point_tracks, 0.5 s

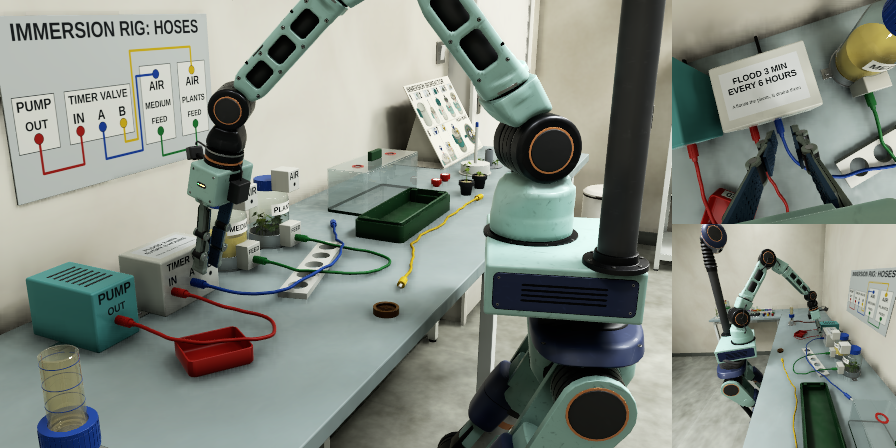R -225 59 1216, -21 88 42, 50 -27 82, 26. Base. Camera 495, -1 -96 -29
0: (216.8, 195.2, 1.166)
1: (198.3, 260.9, 1.197)
2: (215.6, 252.8, 1.235)
base: (0.000, 0.000, 0.000)

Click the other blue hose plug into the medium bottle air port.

0: (268.8, 167.5, 1.220)
1: (249.5, 229.1, 1.260)
2: (268.4, 223.2, 1.292)
